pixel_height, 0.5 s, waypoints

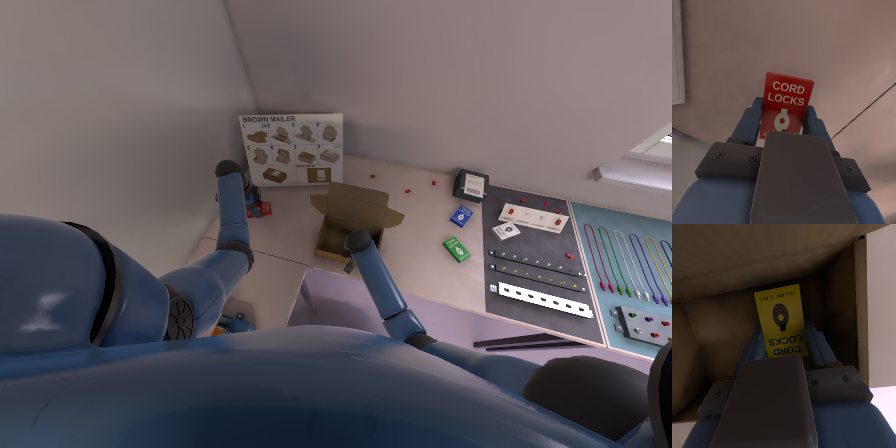R 89 821 377, 10 93 36, 97 0 -25, 57. L -313 780 528, 14 99 3, 18 0 -98, 57. Base. Camera 851, 0 86 50, 100 0 0

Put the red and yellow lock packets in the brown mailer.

R358247020500500500515 L282218092500425500499 B500500500
